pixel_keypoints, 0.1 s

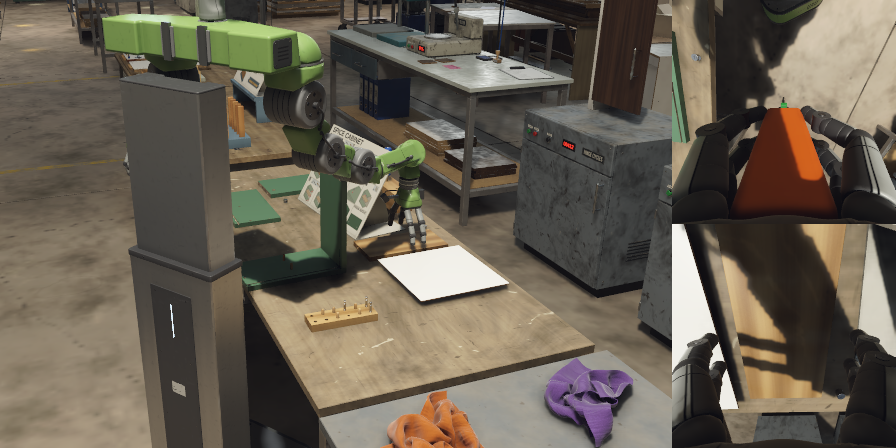R 221 24 2373, 0 92 38, -36 -36 86, 126, tips 18 -80 143, 18 80 143, -18 80 143, -18 -79 143. L -612 -154 2434, 0 92 38, -85 20 -49, 35, tips 20 25 145, 18 -26 146, -18 -25 146, -18 26 146. Base. Camera 988, 0 -92 -39

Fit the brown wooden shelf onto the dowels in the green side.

R570465503579531503559505503t500500500i500500501m500500500r500500500 L306373500303428501316425498t499468485i499543478m499543477r499457477 B500500500
